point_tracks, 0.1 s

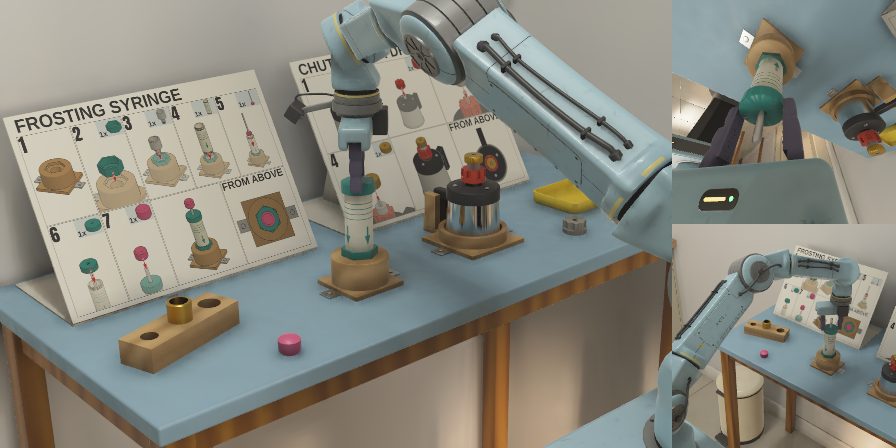R 32 -73 1593, 3 94 34, 8 -34 94, 47. Base. Camera 644, -3 -94 -34
0: (355.7, 88.9, 1.552)
1: (355.9, 178.8, 1.562)
2: (358.7, 164.7, 1.624)
base: (0.000, 0.000, 0.000)

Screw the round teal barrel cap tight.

0: (363.0, 94.1, 1.552)
1: (354.6, 182.2, 1.570)
2: (374.4, 171.4, 1.615)
